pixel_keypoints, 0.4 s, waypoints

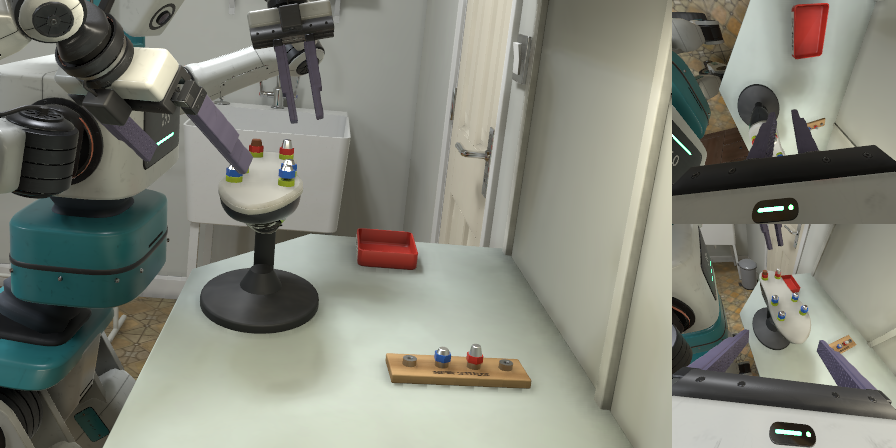R -165 -81 954, 36 47 80, 87 14 -47, 128. L -46 -172 1285, 17 98 -9, 99 -17 3, 29. Base. Camera 450, 8 -96 -28

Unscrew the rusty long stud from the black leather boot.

R298300500 L448216466467330462446338491 B500500500
